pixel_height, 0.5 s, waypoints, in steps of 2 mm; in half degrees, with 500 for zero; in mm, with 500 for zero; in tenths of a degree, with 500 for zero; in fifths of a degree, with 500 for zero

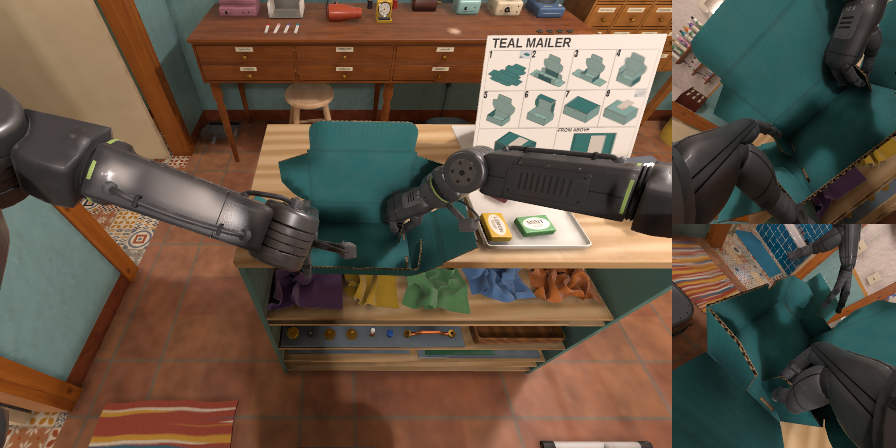R 136 512 413, 10 98 18, -99 9 4, 0, tips 13 34 104, 18 44 105, 4 42 104, -10 38 100, -22 41 90. L -47 463 338, 0 100 7, -2 7 -100, 81, tips 12 20 98, 18 -94 101, 4 -126 88, -15 -122 82, -24 -93 82. Base. Head 0 50. Camera 1375, 0 77 64, 100 0 0

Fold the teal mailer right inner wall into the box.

R400230429499500500500t500537475i497472481m500497499r502496498l495498499 L309243451507502500499t500510491i500485489m500515502r504508505l498490490 B500500500
